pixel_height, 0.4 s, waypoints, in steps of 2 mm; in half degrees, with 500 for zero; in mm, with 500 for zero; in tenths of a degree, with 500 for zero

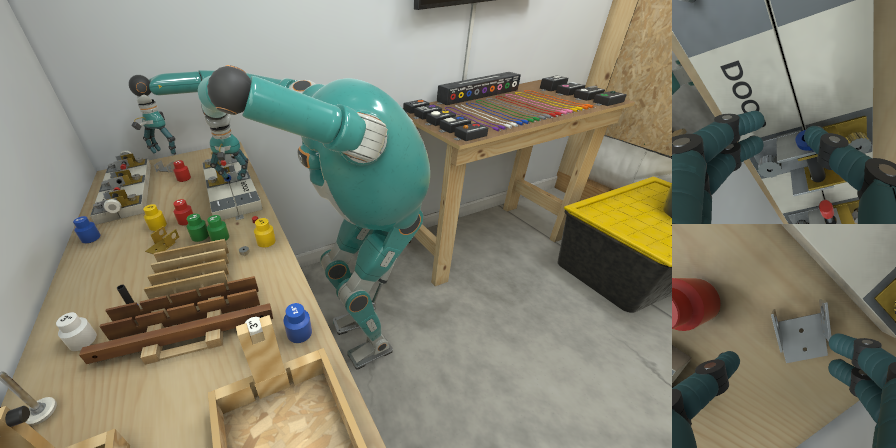R -701 491 1269, 0 100 -1, -92 0 40, 72, tips 0 -45 145, 12 44 147, -12 45 146. L -382 505 1044, -7 98 16, -100 -7 -4, 32, tips 0 25 146, 12 -24 147, -12 -24 147. Base. Camera 1443, -4 57 82, 100 7 0

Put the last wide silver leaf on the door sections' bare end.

R163150469501501500501t500500500i500500500m500500500 L194186483490532501532t500516500i500483500m500484500 B500500500
